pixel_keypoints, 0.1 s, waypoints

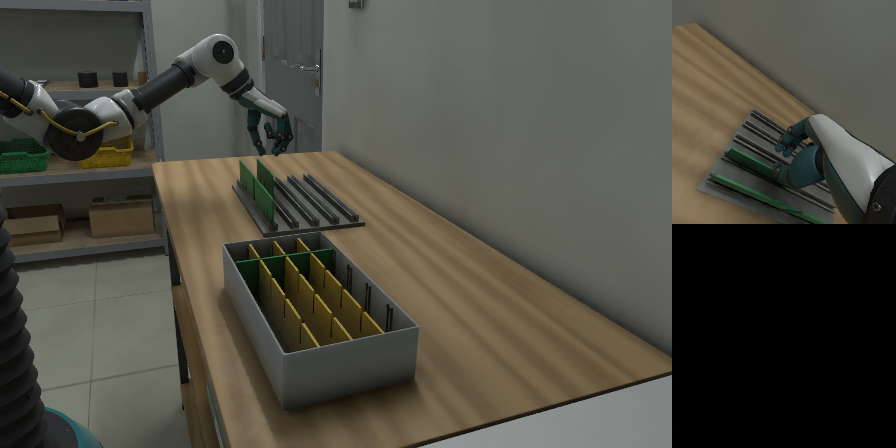R -146 -162 1178, -3 93 36, 95 -8 29, 14, tips 15 32 124, 24 61 126, 6 61 125, -10 40 66, -21 39 59. Base. Camera 375, 2 -93 -35

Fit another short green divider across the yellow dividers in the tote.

R431303500426388501438387499t500500500i500500500m500500501r500500500l500500500 B489490530
